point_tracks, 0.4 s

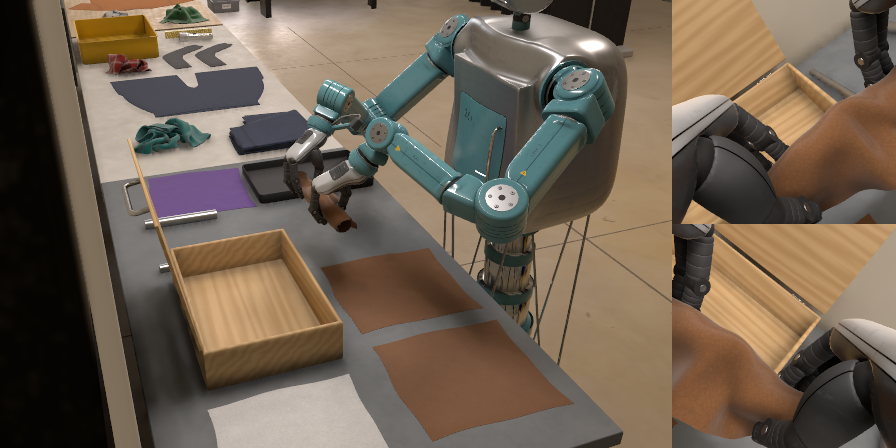R -68 -75 1632, 8 95 31, -87 22 -44, 17, tips 16 25 124, 21 59 126, 4 55 126. L -19 -21 1535, -8 76 64, 95 -13 27, 22, tips 18 -21 125, 22 -59 127, 1 -56 126. Base. Camera 1736, 0 -87 -48
0: (299.6, 137.7, 1.595)
1: (311.9, 188.3, 1.640)
2: (297.5, 191.5, 1.624)
3: (0.016, 0.025, 0.124)
4: (0.021, 0.059, 0.126)
5: (0.004, 0.055, 0.126)
10: (330.7, 167.4, 1.458)
11: (335.6, 211.9, 1.541)
12: (316.9, 214.3, 1.530)
13: (0.018, -0.021, 0.125)
14: (0.022, -0.059, 0.127)
15: (0.001, -0.056, 0.126)
base: (0.000, 0.000, 0.000)

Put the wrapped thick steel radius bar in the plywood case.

0: (299.7, 136.7, 1.595)
1: (309.1, 188.0, 1.636)
2: (300.5, 189.9, 1.627)
3: (0.020, 0.064, 0.109)
4: (0.019, 0.032, 0.114)
5: (0.005, 0.040, 0.118)
10: (331.1, 166.5, 1.458)
11: (332.7, 211.6, 1.539)
12: (320.6, 213.1, 1.531)
13: (0.019, -0.064, 0.109)
14: (0.019, -0.032, 0.114)
15: (0.005, -0.042, 0.119)
base: (0.008, 0.010, 0.000)
